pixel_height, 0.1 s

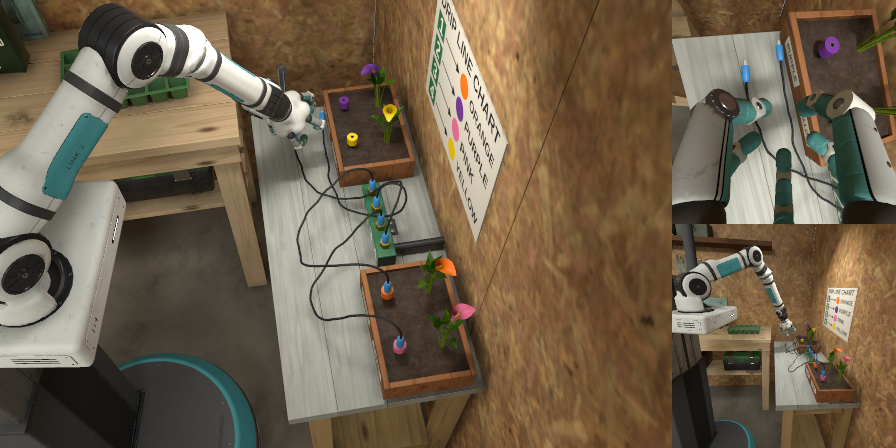R -103 1189 1053, 27 84 47, 62 22 -75, 51, tips 0 -33 146, 32 -11 146, 20 27 146, -20 27 146, -32 -11 146. Base. Camera 1342, -2 84 54, 100 2 0

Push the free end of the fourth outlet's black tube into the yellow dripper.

R299119139511511516501t500500500i500500500m500500499r500501500l500500500 B500500500
